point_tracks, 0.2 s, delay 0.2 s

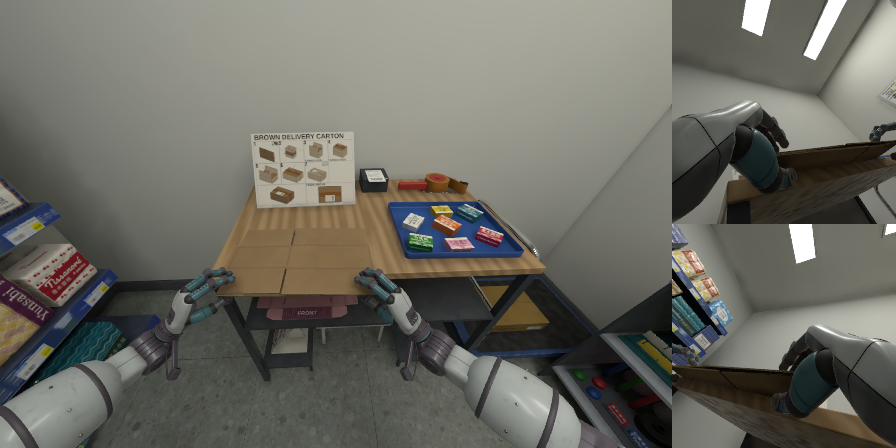R 74 176 628, -76 -34 55, -6 -81 -58, 41, tips 22 27 153, 30 87 154, 6 90 154. L -298 175 628, 77 -34 54, -5 81 58, 38, tips 22 -29 153, 30 -87 154, 6 -88 154. Base. Camera 536, 0 -79 -62
0: (400.8, 309.2, 0.562)
1: (361.2, 292.4, 0.646)
2: (361.4, 278.3, 0.611)
3: (0.022, 0.027, 0.153)
4: (0.030, 0.087, 0.154)
5: (0.006, 0.090, 0.154)
10: (179.9, 308.8, 0.563)
11: (231.1, 291.9, 0.645)
12: (226.4, 278.4, 0.611)
13: (0.022, -0.029, 0.153)
14: (0.030, -0.087, 0.154)
15: (0.006, -0.088, 0.154)
base: (0.000, 0.000, 0.000)

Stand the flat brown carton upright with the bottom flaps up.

0: (401.3, 309.8, 0.560)
1: (361.5, 292.0, 0.642)
2: (361.7, 279.9, 0.611)
3: (0.022, 0.033, 0.153)
4: (0.030, 0.082, 0.154)
5: (0.006, 0.085, 0.154)
10: (179.4, 309.1, 0.562)
11: (230.5, 291.4, 0.642)
12: (226.5, 279.6, 0.612)
13: (0.022, -0.033, 0.153)
14: (0.030, -0.083, 0.154)
15: (0.006, -0.083, 0.154)
